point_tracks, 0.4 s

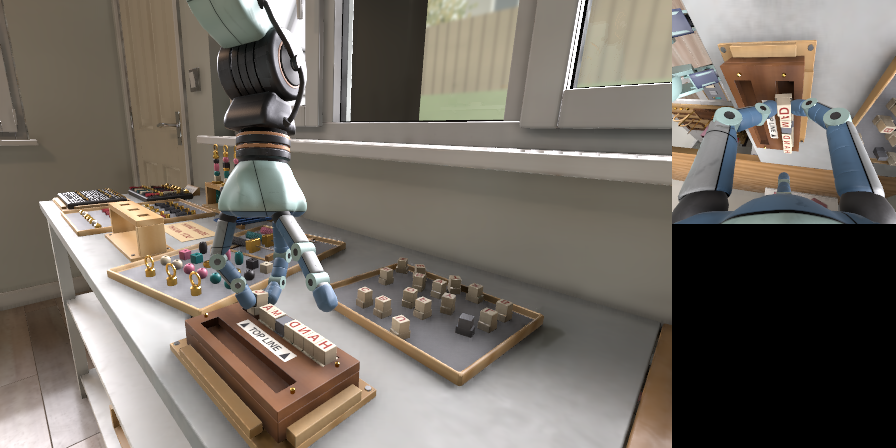R -82 81 400, -1 100 4, 98 0 19, 80, tips 0 -16 146, 14 8 147, -97 56 127. Base. Camera 1003, 2 -97 -25
0: (262.6, 188.0, 0.396)
1: (216.1, 296.1, 0.391)
2: (306.8, 292.7, 0.410)
3: (0.000, -0.016, 0.146)
4: (0.014, 0.008, 0.147)
5: (-0.097, 0.056, 0.127)
base: (0.000, 0.000, 0.000)

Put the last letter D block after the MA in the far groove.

0: (263.4, 191.2, 0.397)
1: (220.0, 299.1, 0.393)
2: (306.7, 295.0, 0.411)
3: (0.000, -0.013, 0.146)
4: (0.012, 0.005, 0.146)
5: (-0.098, 0.056, 0.126)
